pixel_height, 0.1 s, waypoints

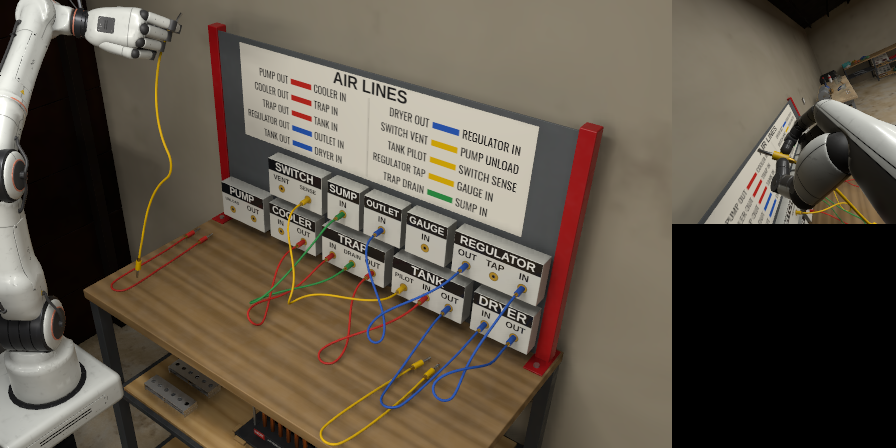R -376 522 1686, 68 39 62, 71 -18 -68, 0, tips 25 52 154, 27 81 157, 9 64 89, -14 61 79, -31 59 72. Base. Camera 1251, 0 53 85, 100 0 0

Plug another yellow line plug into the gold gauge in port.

R175032731503502500501t501514494i501488494m500500500r500500500l501500501 B500501500
